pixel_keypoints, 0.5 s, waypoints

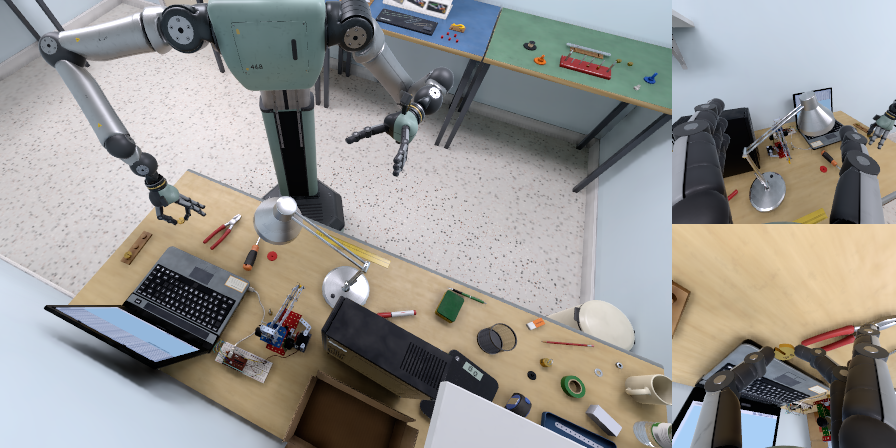R -572 -19 1111, 13 72 69, 89 -39 24, 22, tips 0 -20 145, 23 88 141, 0 19 147, -23 83 142. L 96 -182 763, -67 67 -31, -73 -53 42, 126, tips 0 76 145, 23 -74 147, 0 -74 147, -23 -74 147. Base. Camera 1073, 3 -48 -88

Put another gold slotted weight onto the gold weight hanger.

R387434520396475521403471518t500505498i500505497m500491497r500500500 L565350500515373500560410500 B500500500
